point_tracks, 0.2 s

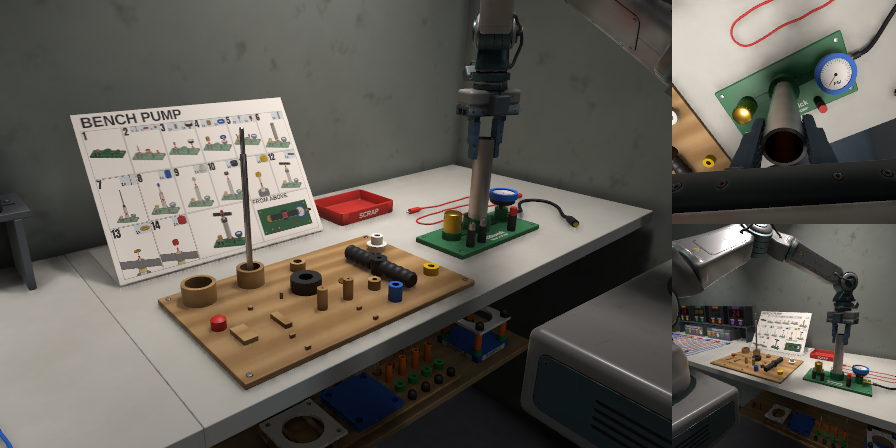R 291 -142 1034, 0 94 35, 95 -11 30, 37. Base. Camera 386, 0 -94 -34
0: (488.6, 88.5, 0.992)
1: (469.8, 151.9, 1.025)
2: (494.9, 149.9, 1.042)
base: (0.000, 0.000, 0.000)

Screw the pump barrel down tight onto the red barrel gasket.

0: (488.9, 88.7, 0.991)
1: (466.5, 152.3, 1.022)
2: (498.6, 149.9, 1.043)
